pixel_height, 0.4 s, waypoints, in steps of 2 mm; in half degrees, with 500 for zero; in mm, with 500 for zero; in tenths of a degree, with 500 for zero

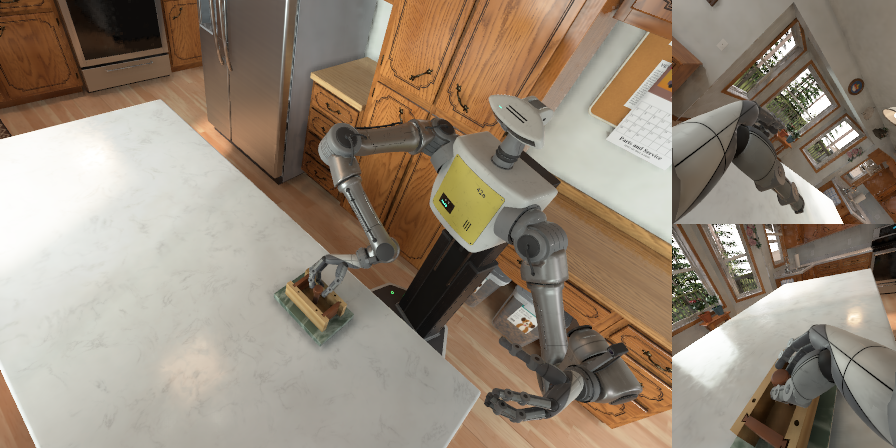R 118 923 585, -41 66 -63, -83 1 55, 26, tips 15 29 136, 28 71 134, 6 72 133, -12 55 122. L 420 598 249, -88 4 48, 48 6 87, 104, tips 9 10 133, 25 -112 135, 7 -113 135, -11 -113 131. Base. Camera 1959, 13 73 67, 98 -18 0

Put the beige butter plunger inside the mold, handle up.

R319284527500500500520t498490499i499512501m500513502r500518506 L502366681500500500500 B500500500
